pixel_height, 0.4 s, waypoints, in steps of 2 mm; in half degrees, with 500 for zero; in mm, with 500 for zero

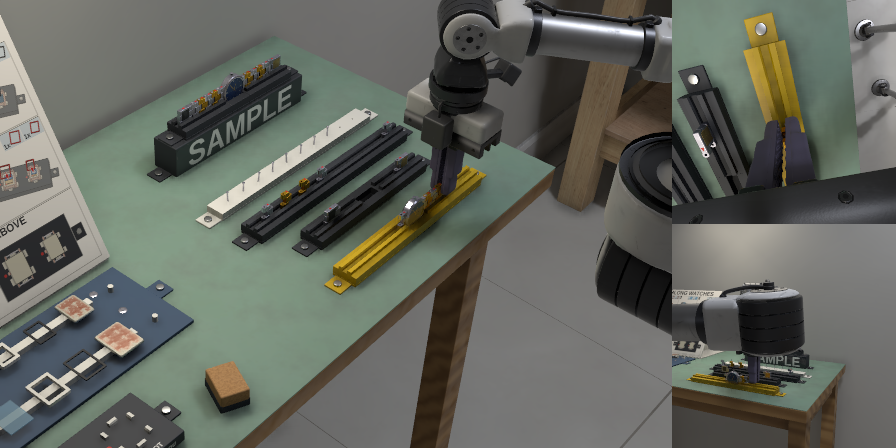R 190 832 1126, 1 100 1, 78 0 -62, 5. Camera 1688, 4 63 78, 100 -7 0

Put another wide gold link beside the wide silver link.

R442181428501500500510
